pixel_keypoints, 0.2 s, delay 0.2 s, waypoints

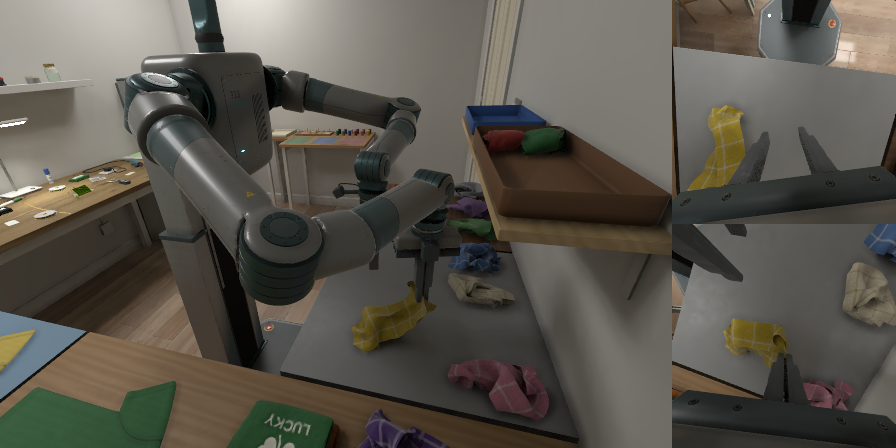R 195 163 730, 5 89 46, 100 -4 -4, 3. L 101 94 875, 6 89 46, 2 -46 89, 53. Camera 1377, -5 -89 -46

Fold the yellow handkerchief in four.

R594541502583608502596607501 L535493500534541500537563500
